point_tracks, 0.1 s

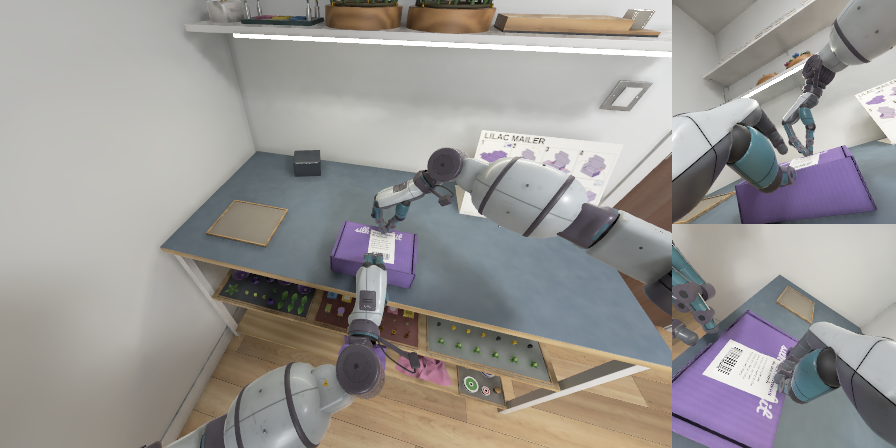R 156 10 750, -2 74 68, -96 -20 19, 0, tips 20 55 152, 32 63 154, 6 62 153. L 109 113 634, 23 -23 95, 9 97 21, 12, tips 22 -34 153, 23 -79 155, 9 -54 93. Base. Head 0 45. Camera 1447, 0 -71 -70
0: (392.3, 194.6, 0.668)
1: (388.6, 226.8, 0.748)
2: (382.2, 225.5, 0.751)
3: (0.020, 0.055, 0.152)
4: (0.032, 0.063, 0.154)
5: (0.006, 0.062, 0.153)
10: (372.8, 288.2, 0.521)
11: (376.9, 271.8, 0.637)
12: (376.2, 260.5, 0.631)
13: (0.022, -0.034, 0.153)
14: (0.023, -0.079, 0.155)
15: (0.009, -0.054, 0.093)
base: (0.000, 0.000, 0.000)
head: (0.002, 0.784)

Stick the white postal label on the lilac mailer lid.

0: (392.0, 197.8, 0.678)
1: (388.7, 229.4, 0.757)
2: (382.3, 228.1, 0.761)
3: (0.025, 0.082, 0.139)
4: (0.029, 0.045, 0.146)
5: (0.007, 0.055, 0.149)
10: (370.6, 297.4, 0.534)
11: (374.1, 281.0, 0.652)
12: (374.8, 270.4, 0.646)
13: (0.021, -0.036, 0.153)
15: (0.009, -0.054, 0.092)
head: (0.000, 0.784)
